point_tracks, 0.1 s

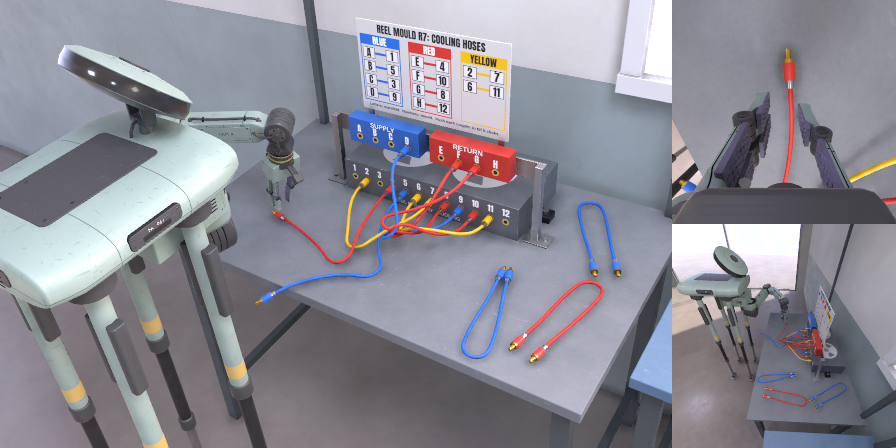R -144 -68 1976, -3 69 72, 79 -43 44, 30. Base. Camera 1210, -11 -79 -60
0: (280.1, 163.8, 1.889)
1: (273.5, 201.3, 1.965)
2: (288.8, 193.6, 1.987)
base: (0.000, 0.000, 0.000)

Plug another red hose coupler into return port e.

0: (276.9, 163.9, 1.917)
1: (270.6, 201.2, 1.992)
2: (284.9, 193.0, 2.016)
